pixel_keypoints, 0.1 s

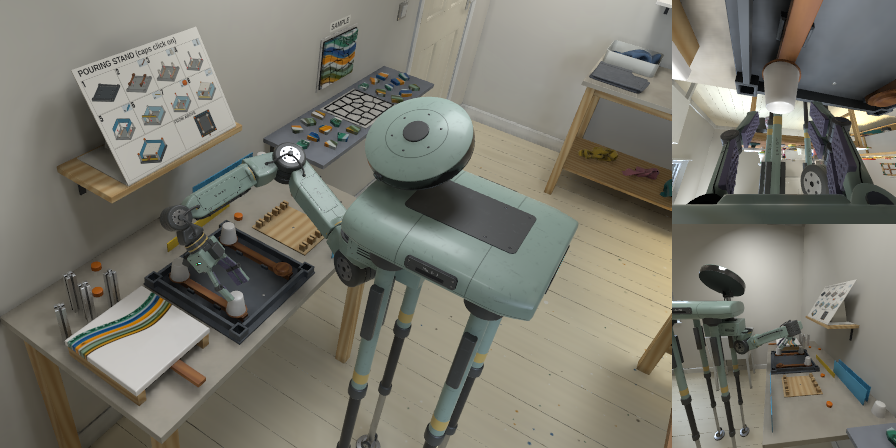R -279 172 1598, 56 76 33, 29 -55 78, 64. Base. Camera 2085, 11 -78 -62

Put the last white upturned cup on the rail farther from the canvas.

R378526504396589506407561508 B500500500
